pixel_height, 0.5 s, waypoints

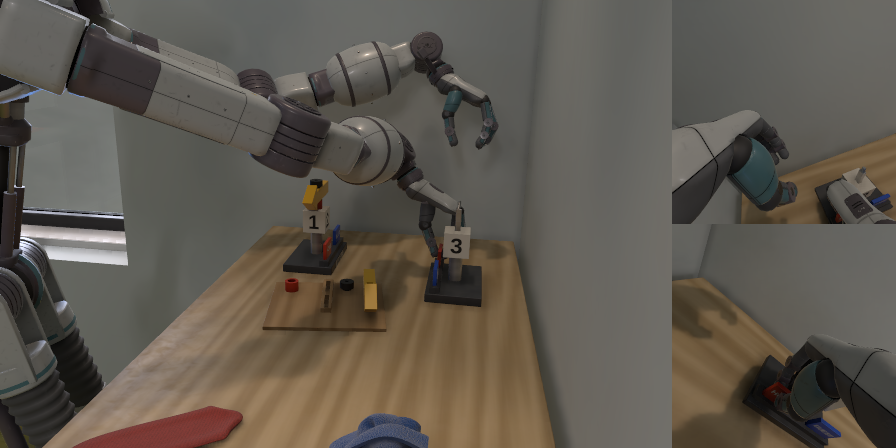R 247 481 1394, -1 98 -18, 97 -3 -22, 3, tips 22 46 153, 34 69 155, 8 70 154. L 317 240 1512, -8 93 -36, -98 0 21, 41, tips 21 -28 153, 30 -88 154, 6 -89 154. Base. Camera 549, 0 29 96, 100 0 0

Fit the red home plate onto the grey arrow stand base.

R439251063500500500497t502515495i498492497m500493496 L466138309500500500501t500500500 B500500500
